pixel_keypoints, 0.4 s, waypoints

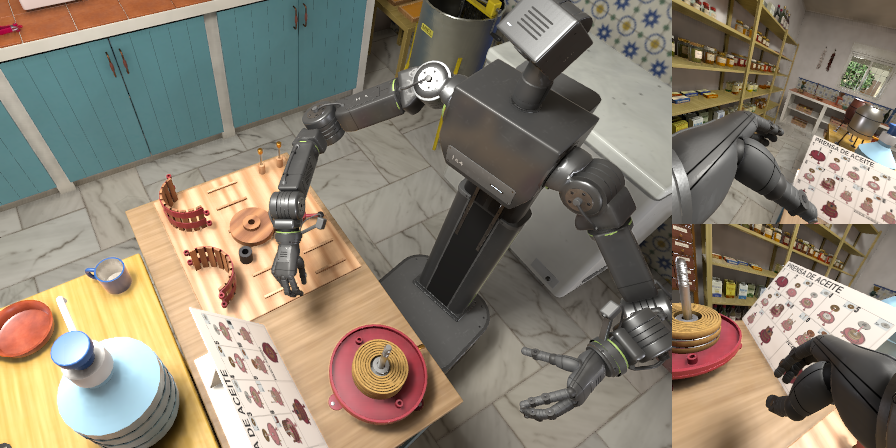R -86 152 1118, 27 73 62, -34 68 -65, 22, tips 13 21 104, 20 55 105, 5 56 105, -8 33 56, -18 33 50. L 315 254 759, -88 9 47, 28 -69 67, 81, tips 13 10 103, 18 -89 104, 3 -89 105, -11 -90 102, -24 -88 86. Base. Camera 1960, 6 -58 -81

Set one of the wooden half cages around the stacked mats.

R392485542407531541399548541t500501500i500502500m500500500r500500500l500500499 L772736500689688500688771500 B500500500
